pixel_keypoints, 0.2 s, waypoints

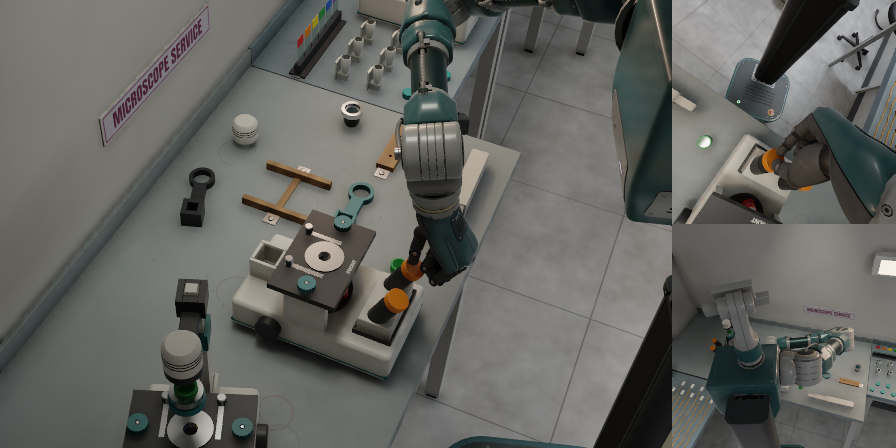R 119 54 1360, -45 47 76, 80 59 11, 0, tips 15 36 124, 16 56 125, 7 43 74, -10 40 66, -21 39 60. Base. Camera 1186, 5 -68 -73

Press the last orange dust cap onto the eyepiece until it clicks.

R629499504575552503589567504t500500500i500502500m500500500r500500500l500500500 B500500500
